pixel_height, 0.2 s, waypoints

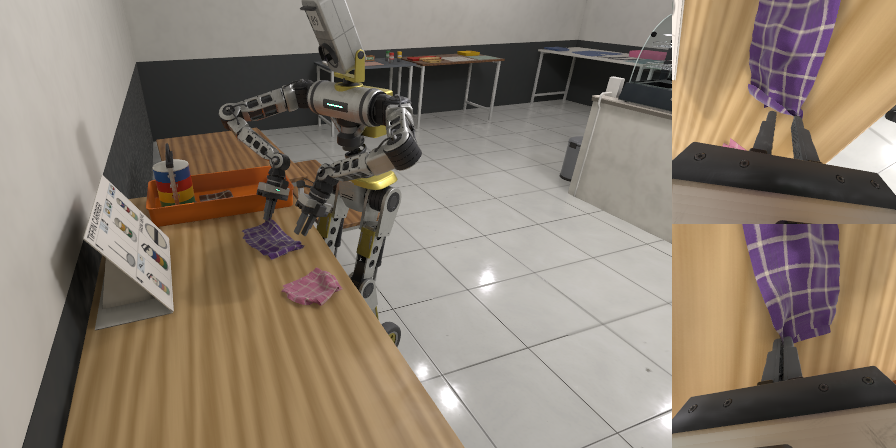R -257 731 1406, -23 89 -39, -70 -43 -57, 2. L -118 694 1234, -45 86 -23, 66 49 56, 22. Base. Camera 760, 0 48 88, 100 0 0

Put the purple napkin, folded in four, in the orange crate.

R267216029500500500502 L299230067502499495503 B500500500
